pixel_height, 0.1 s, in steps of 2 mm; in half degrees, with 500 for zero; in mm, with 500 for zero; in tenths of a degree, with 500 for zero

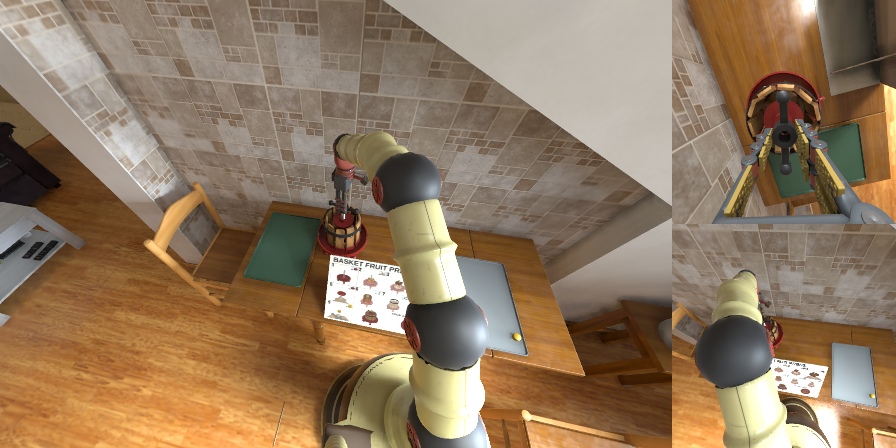R 33 722 658, 0 100 -1, -40 -1 -92, 35. Base. Camera 1749, 0 79 61, 100 0 0

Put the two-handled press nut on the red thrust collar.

R343205512500548500491 B500500500
